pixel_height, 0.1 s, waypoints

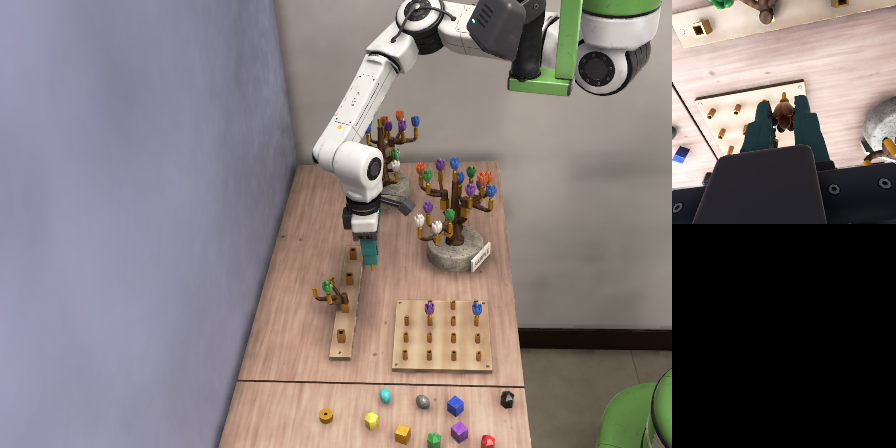R -22 980 1189, 3 100 -1, 11 0 99, 20. Base. Camera 1149, -6 60 80, 100 10 0

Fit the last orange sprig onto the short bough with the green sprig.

R335253165501500504480 B500500500
